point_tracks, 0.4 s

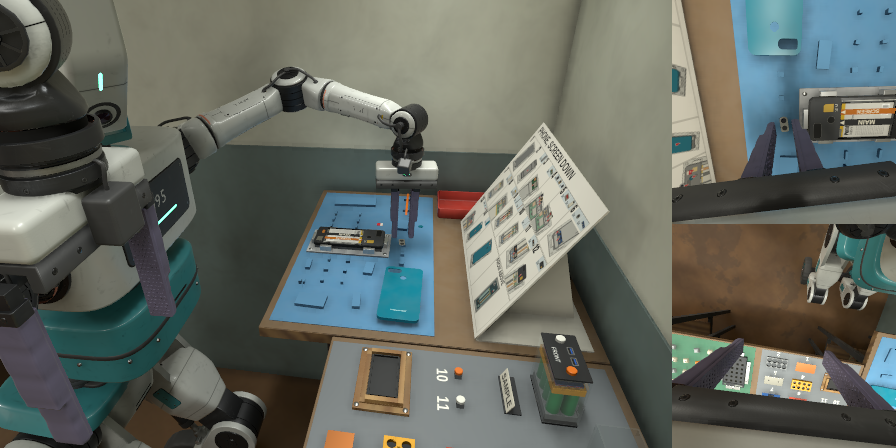R -183 113 387, 3 87 49, 14 -49 86, 128. L 154 17 1043, 2 87 49, -100 -1 6, 26. Base. Camera 568, -3 -87 -49
0: (78.2, 234.6, 0.329)
1: (64.7, 431.3, 0.324)
2: (162.4, 300.0, 0.451)
10: (404.5, 182.8, 0.984)
11: (391.7, 230.3, 1.044)
12: (411.8, 230.5, 1.042)
base: (0.000, 0.000, 0.000)

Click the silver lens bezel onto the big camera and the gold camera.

0: (78.3, 235.0, 0.329)
1: (64.8, 431.6, 0.324)
2: (162.4, 300.2, 0.451)
10: (404.1, 184.5, 0.986)
11: (391.6, 231.8, 1.046)
12: (411.6, 231.9, 1.044)
